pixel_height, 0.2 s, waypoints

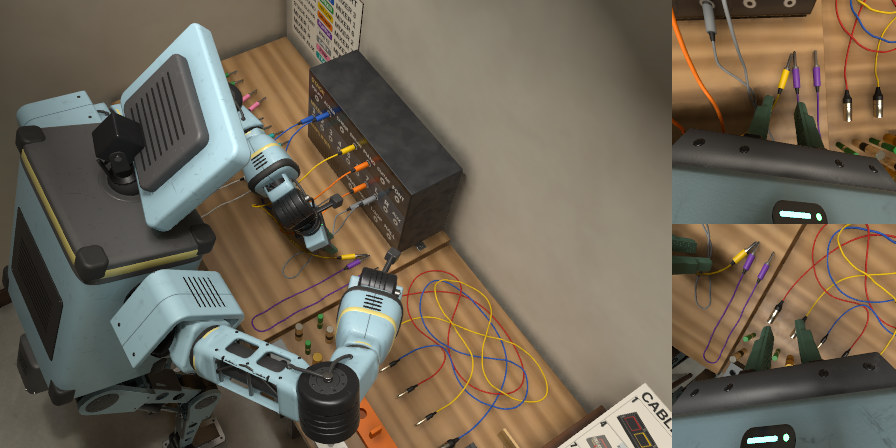R 150 1344 669, 7 93 37, 97 1 -23, 30. L 57 1418 852, 44 89 12, 26 1 -97, 30. Base. Camera 1519, 4 84 54, 100 -5 0

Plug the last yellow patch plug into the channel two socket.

R372296175 L344241078503502486500
